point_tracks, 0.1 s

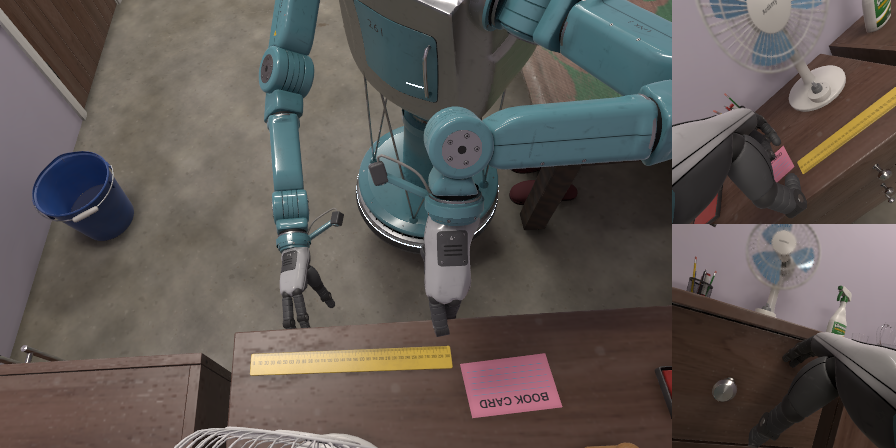R -33 177 853, 42 88 23, -37 40 -84, 96, tips 15 -12 123, 22 101 125, 5 103 126. L 129 98 621, 5 49 87, -3 -87 49, 30, tips 16 -15 107, 16 -78 107, 6 -43 74. Camera 930, -11 -48 -87
0: (288.1, 263.1, 0.825)
1: (329.0, 301.9, 0.902)
2: (303.4, 338.2, 0.805)
3: (0.015, -0.012, 0.123)
4: (0.022, 0.101, 0.125)
5: (0.005, 0.103, 0.126)
10: (445.6, 258.1, 0.517)
11: (429.0, 278.8, 0.634)
12: (434.2, 314.3, 0.609)
13: (0.016, -0.015, 0.107)
14: (0.016, -0.078, 0.107)
15: (0.006, -0.043, 0.074)

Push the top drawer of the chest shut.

0: (288.7, 266.8, 0.819)
1: (330.3, 304.1, 0.897)
2: (305.0, 342.3, 0.801)
4: (0.021, 0.118, 0.118)
5: (0.003, 0.117, 0.123)
10: (445.2, 261.0, 0.517)
11: (428.7, 280.9, 0.634)
12: (433.8, 316.7, 0.609)
15: (0.006, -0.044, 0.074)
